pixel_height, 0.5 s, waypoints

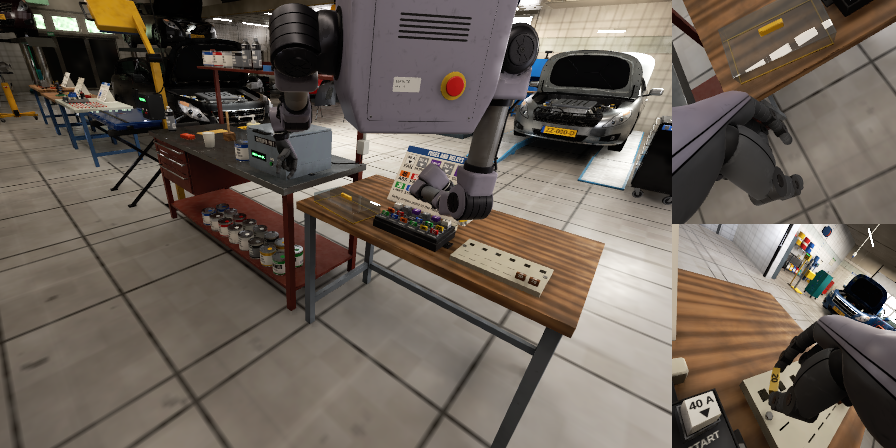R 506 508 1087, 24 97 4, 96 -24 -11, 12, tips 14 29 124, 22 66 126, 5 45 63, -12 43 55, -28 40 50. L -200 413 1248, -27 82 -51, -56 -56 -61, 24, tips 15 -20 124, 23 -73 125, 5 -44 74, -11 -40 66, -27 -38 59. Base. Camera 631, 2 46 89, 100 -4 0

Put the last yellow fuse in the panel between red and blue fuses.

R455203147560544525488t505521493i498479493m500500500r500500500l500500500 L283172217500500500501t500500500i500500500m500500501r500500500l500500499
